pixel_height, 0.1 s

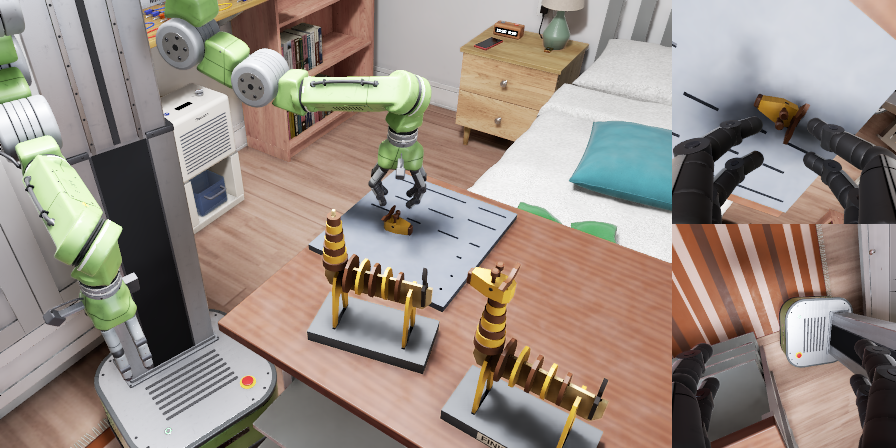R -393 763 675, -14 97 18, -61 -23 76, 126, tips 18 -74 147, 18 74 147, -18 74 147, -18 -74 147. L 113 751 1049, -2 100 8, -99 -3 12, 40, tips 18 29 147, 18 -28 147, -18 -28 146, -18 28 147. Base. Camera 855, -2 62 79, 100 3 0

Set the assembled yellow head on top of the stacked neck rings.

R116334092500500500500t500500500i500500500m500500500r500500501 L395195103502480501501t500501500i500499500m500499500r500501500 B500500500
